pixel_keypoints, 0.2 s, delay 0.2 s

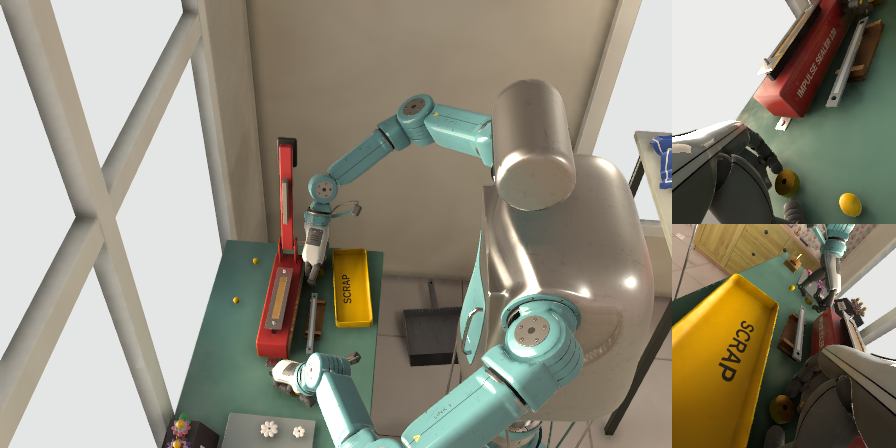R -46 127 1752, 0 71 70, -28 67 -69, 22, tips 16 21 107, 17 72 108, 6 44 68. L -90 363 1513, 0 71 70, 81 41 -42, 21, tips 17 -22 107, 17 -71 108, 6 -43 71. Base. Camera 2119, 0 -71 -70

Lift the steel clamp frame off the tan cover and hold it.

R480525500483568499478583501t500501499i500500500m500499505 L453689486465748486447731487t499503500i499496500m500500503 B500500500
